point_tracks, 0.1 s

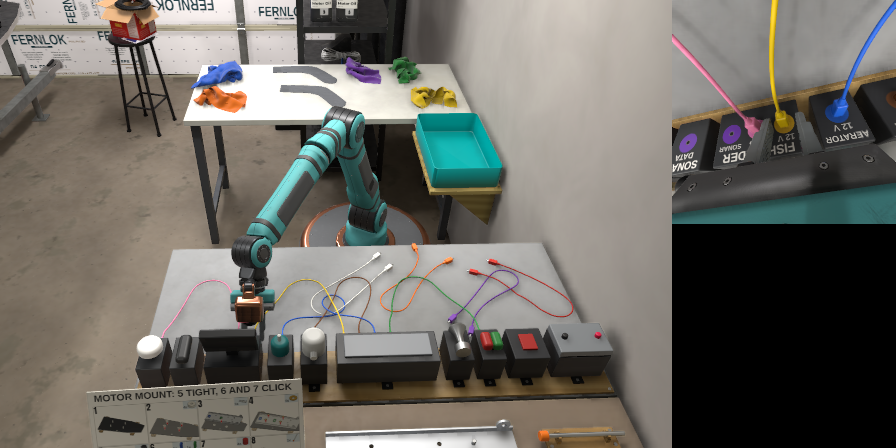R -217 296 1419, 1 100 8, 100 -1 4, 32. Camera 1209, 1 -76 -65
0: (251.8, 290.4, 1.410)
1: (242.7, 335.5, 1.418)
2: (262.6, 335.1, 1.420)

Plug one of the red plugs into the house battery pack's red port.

0: (251.0, 290.0, 1.409)
1: (242.2, 335.2, 1.417)
2: (262.1, 334.7, 1.420)
